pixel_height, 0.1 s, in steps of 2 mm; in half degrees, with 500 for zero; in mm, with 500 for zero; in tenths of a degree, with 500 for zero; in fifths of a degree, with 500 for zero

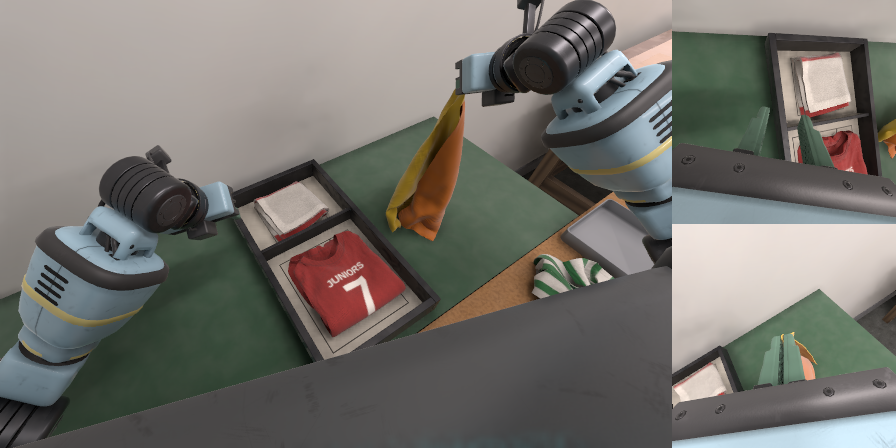R 228 278 530, -11 61 79, 99 -2 16, 2. L -209 441 360, 6 85 53, 95 -20 22, 36. Base. Head -15 52. Camera 1399, 0 79 61, 100 0 0

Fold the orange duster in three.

R470094546494505498501 L222217478500500500500
